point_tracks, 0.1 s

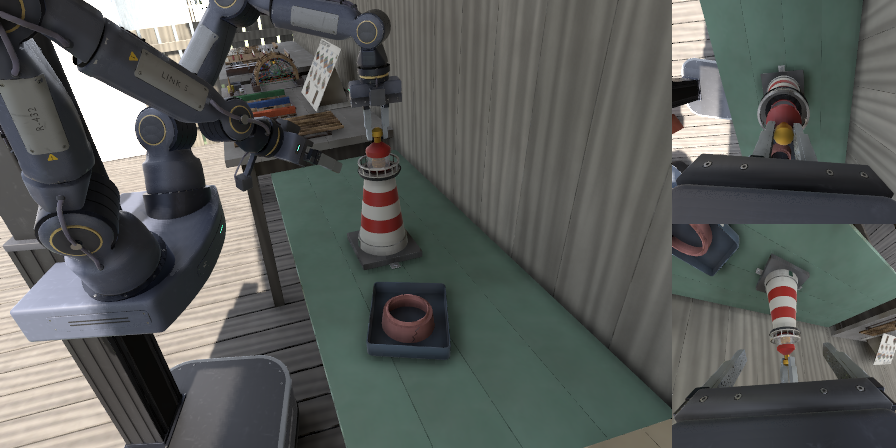R -44 -128 847, 59 17 79, -74 -28 61, 110. L 96 -211 978, 10 85 52, 99 -12 0, 25. Base. Camera 661, -10 -85 -52
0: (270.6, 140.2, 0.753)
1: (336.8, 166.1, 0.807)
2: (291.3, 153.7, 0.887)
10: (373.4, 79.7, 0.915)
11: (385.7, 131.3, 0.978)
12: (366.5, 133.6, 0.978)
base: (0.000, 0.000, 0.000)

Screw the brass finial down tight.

0: (270.7, 140.3, 0.752)
1: (336.8, 166.2, 0.807)
2: (291.3, 153.8, 0.887)
10: (374.2, 79.6, 0.914)
11: (381.1, 132.8, 0.972)
12: (373.0, 132.3, 0.981)
